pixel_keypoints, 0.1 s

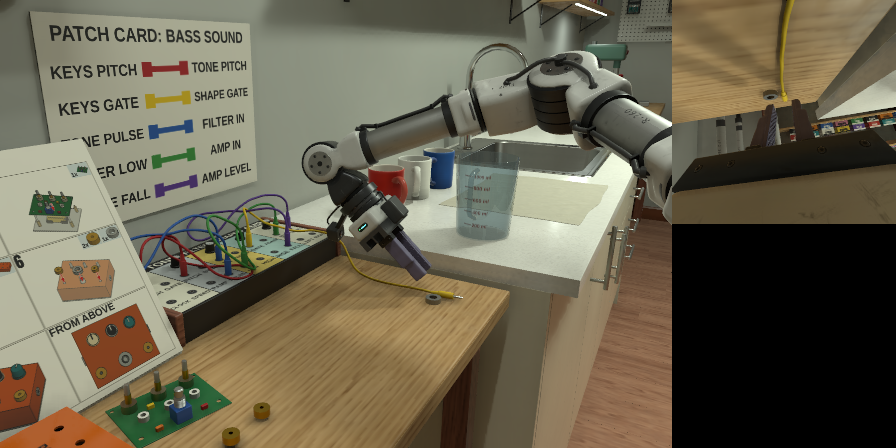R 132 69 867, 66 75 -4, 38 -28 88, 23. Base. Camera 342, 0 -95 -30

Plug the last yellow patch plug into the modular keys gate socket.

R547482494594576492600561492 B500500500
